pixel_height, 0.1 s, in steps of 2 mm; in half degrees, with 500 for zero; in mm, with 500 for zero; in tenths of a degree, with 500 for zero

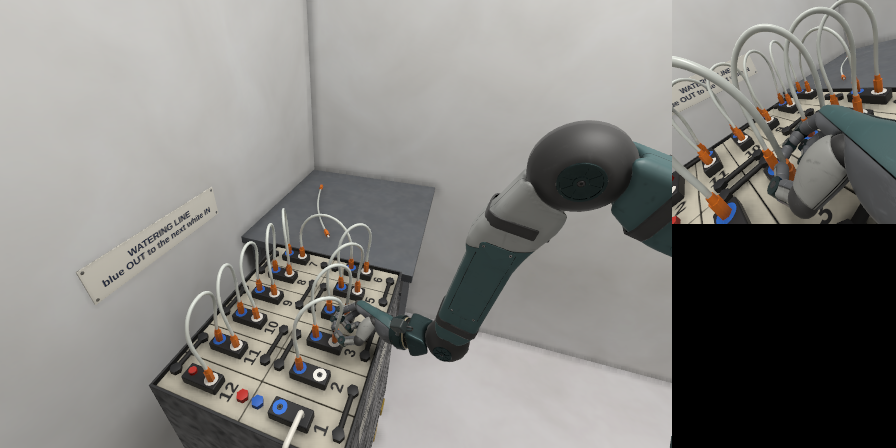R -13 564 448, -88 44 -17, -18 0 98, 0, tips 17 36 106, 20 54 108, 6 44 64. Base. Camera 1479, 0 54 84, 100 1 0

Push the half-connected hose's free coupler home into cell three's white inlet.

R327331458t502513493i501486491m500501498 B500500500
